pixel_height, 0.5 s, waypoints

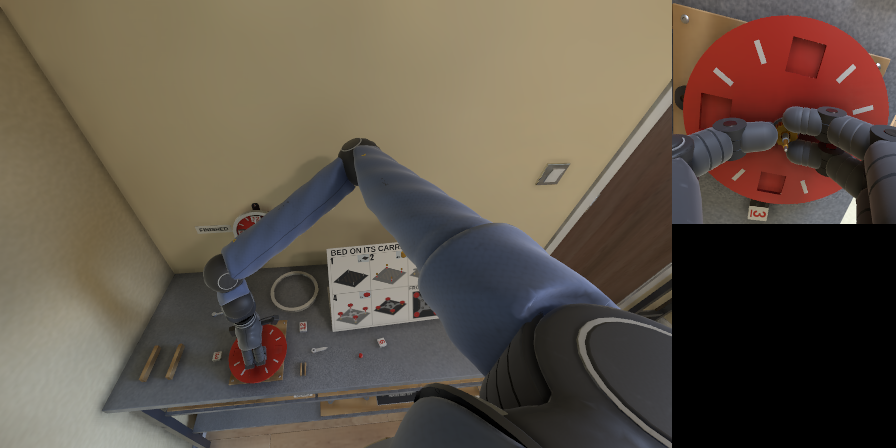R -247 805 350, 0 100 0, 25 0 -97, 5, tips 0 -17 158, 15 8 160, -15 13 161. Base. Camera 841, 0 63 77, 100 0 0

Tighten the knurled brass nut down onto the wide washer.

R258348035500608500495t500507497i500495497m500491495 B500500500
